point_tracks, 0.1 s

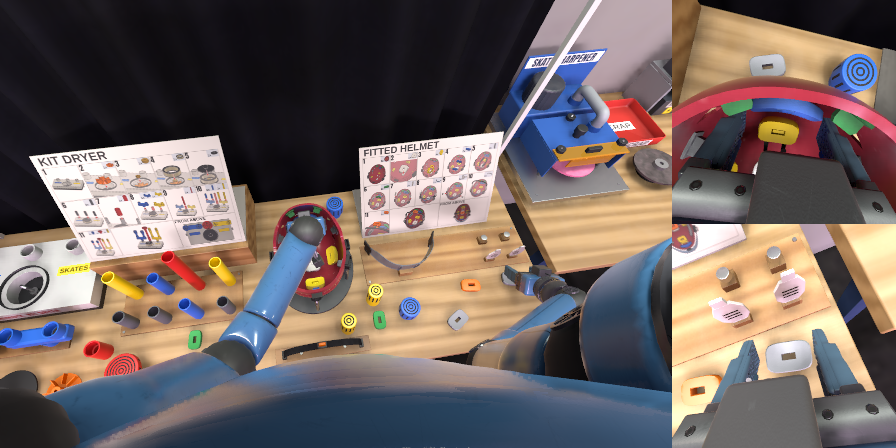R 531 138 952, 3 -19 98, 100 4 -2, 59. L -87 6 963, -9 -6 99, 98 -16 8, 77. Base. Head -8 61. Camera 964, 0 -48 -88
0: (543.8, 286.4, 0.835)
1: (505.5, 270.2, 0.953)
2: (533.2, 271.4, 0.951)
10: (305.3, 228.1, 0.843)
11: (321.6, 222.3, 0.967)
12: (288.7, 227.6, 0.959)
base: (0.000, 0.000, 0.000)
head: (-0.140, 1.068)

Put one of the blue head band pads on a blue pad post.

0: (543.9, 286.4, 0.834)
1: (505.5, 270.2, 0.953)
2: (533.2, 271.4, 0.951)
10: (305.8, 229.8, 0.840)
11: (323.7, 223.6, 0.964)
12: (287.5, 229.4, 0.955)
base: (0.000, 0.000, 0.001)
head: (-0.139, 1.068)
